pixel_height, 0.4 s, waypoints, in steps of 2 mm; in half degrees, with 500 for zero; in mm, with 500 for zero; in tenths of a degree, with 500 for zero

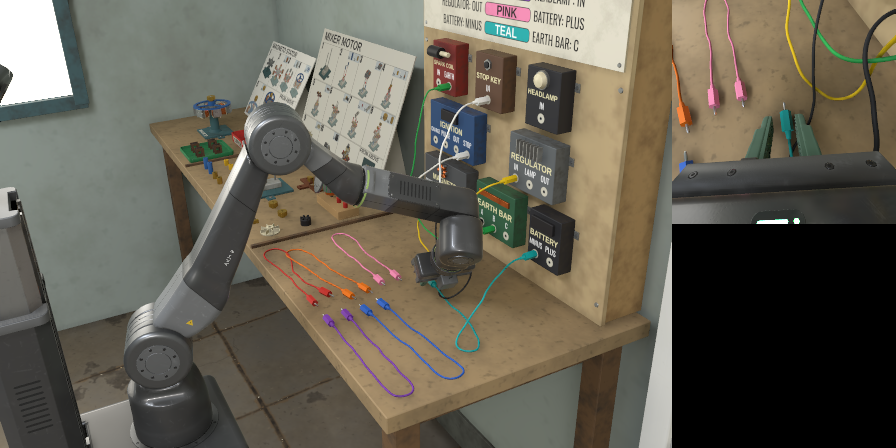R 156 720 1261, -15 71 69, 98 0 21, 26. Base. Camera 1541, -3 42 91, 100 6 0

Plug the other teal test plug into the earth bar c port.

R430279409500500500474 B500500500
